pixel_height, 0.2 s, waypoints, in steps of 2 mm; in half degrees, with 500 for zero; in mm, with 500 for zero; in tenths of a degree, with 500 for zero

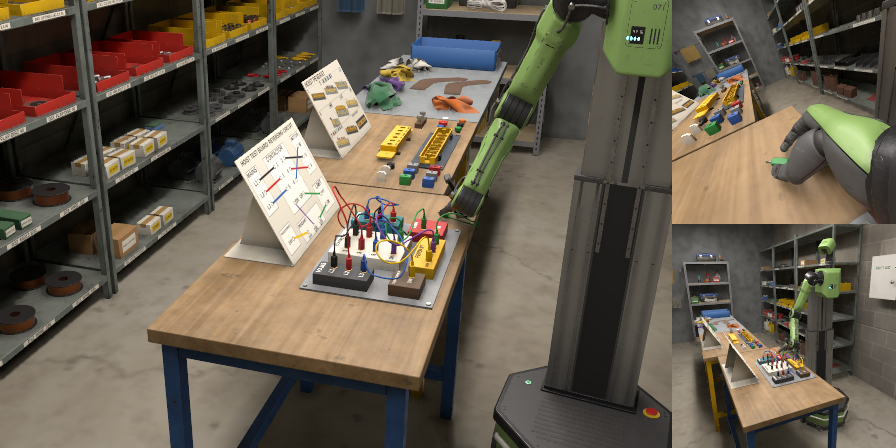R 335 853 2085, -49 61 63, 79 -1 62, 12, tips 15 27 125, 15 66 126, 6 43 74, -10 40 66. Base. Camera 1676, 0 40 92, 100 -1 0

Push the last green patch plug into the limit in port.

R446211410499500500501t500500500i500500500m500500500r500500500 B500500500
